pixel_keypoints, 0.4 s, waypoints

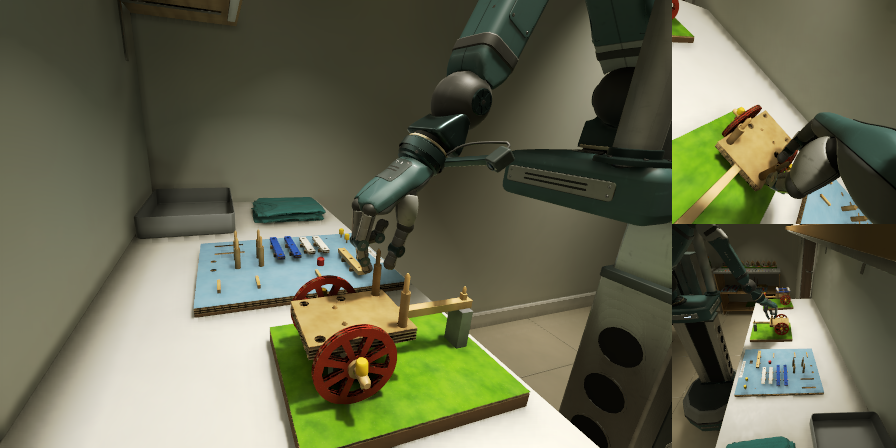R 57 50 444, -6 95 31, -90 8 -44, 9, tips 15 30 125, 15 64 125, 7 43 70. Base. Camera 326, 5 -95 -30

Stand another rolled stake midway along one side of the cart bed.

R535356487538496491517499487t500501500i500499500m500500503 B500500500
